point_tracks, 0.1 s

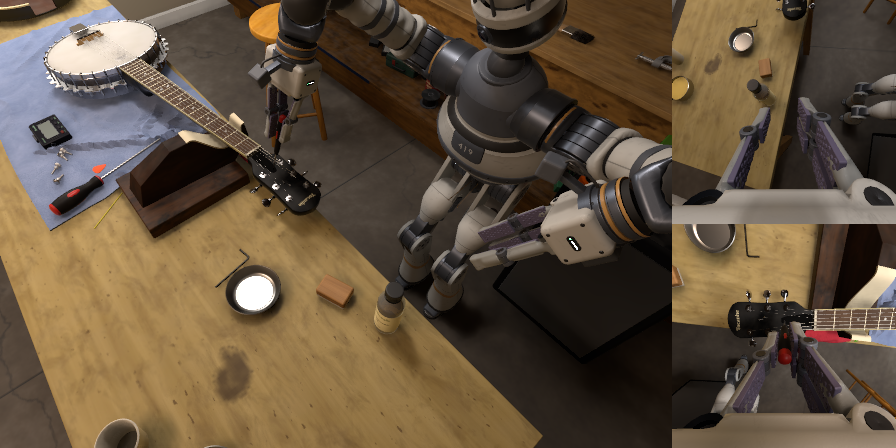R -102 -174 730, -25 64 72, -73 -62 29, 13. L 208 34 525, -51 30 81, 61 -53 59, 35. Camera 670, 0 -58 -81
0: (291.2, 68.9, 0.643)
1: (286.0, 133.8, 0.725)
2: (273.9, 124.0, 0.734)
10: (582.6, 221.0, 0.429)
11: (498.7, 237.1, 0.541)
12: (483.1, 260.6, 0.509)

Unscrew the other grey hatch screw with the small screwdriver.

0: (290.8, 70.3, 0.645)
1: (283.3, 132.9, 0.729)
2: (275.9, 127.0, 0.734)
10: (582.6, 221.1, 0.429)
11: (498.7, 237.2, 0.541)
12: (483.1, 260.7, 0.509)
